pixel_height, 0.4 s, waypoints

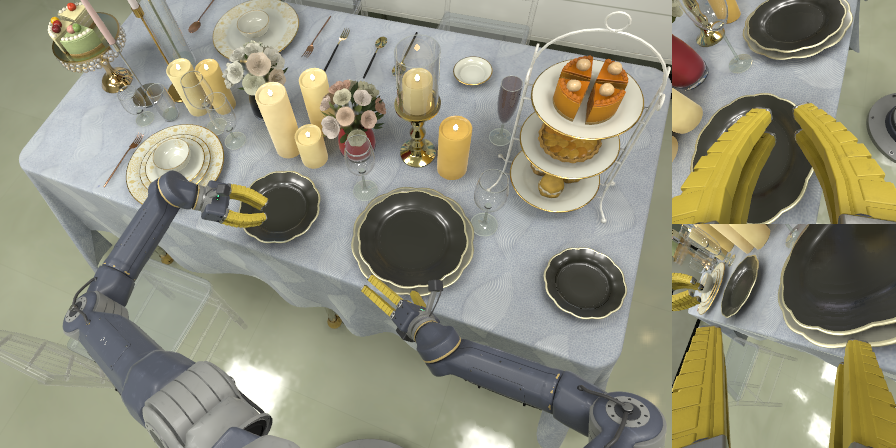R -41 1180 450, -45 47 76, 68 73 -5, 110. L -356 1142 669, 82 57 2, -3 8 -100, 21. Camera 1278, -12 87 47, 99 14 0

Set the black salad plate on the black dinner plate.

R363285080527457440501 L274208107499513512499
